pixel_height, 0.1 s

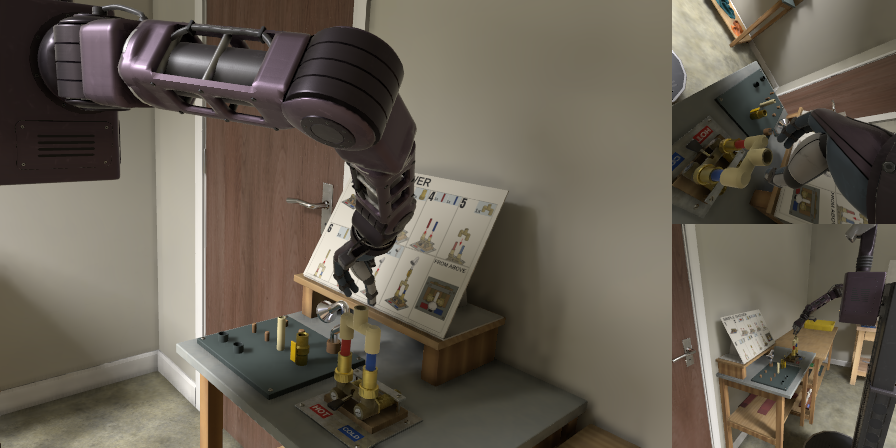R 56 306 828, 29 93 23, -60 -1 80, 36, tips 13 15 105, 20 64 105, 6 64 105, -8 34 55, -18 33 50. Base. Camera 513, 1 23 97, 100 -6 0

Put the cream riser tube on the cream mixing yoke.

R360291210500500500499t500500500i500500500r500500500l500500499 B500500500
